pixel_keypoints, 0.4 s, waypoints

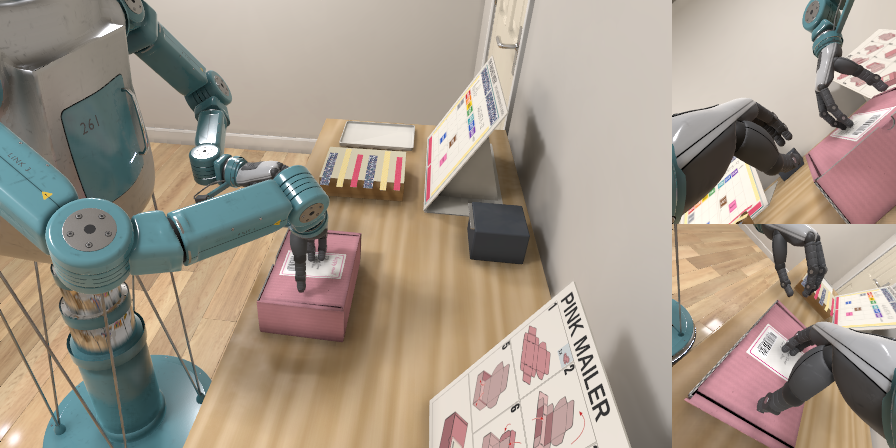R -50 81 953, -2 88 48, 20 -46 86, 84, tips 15 -1 125, 21 94 125, 3 101 125. L -78 -38 1070, 72 68 10, -58 52 63, 24, tips 15 -27 124, 21 -66 125, 4 -66 126. Base. Camera 1489, 1 -83 -56

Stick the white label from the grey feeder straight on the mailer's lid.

R454479508446590509461546504t500501500i500500500m503492500 L425399511461469510472455513t500500500i500499500m500500500 B500500500
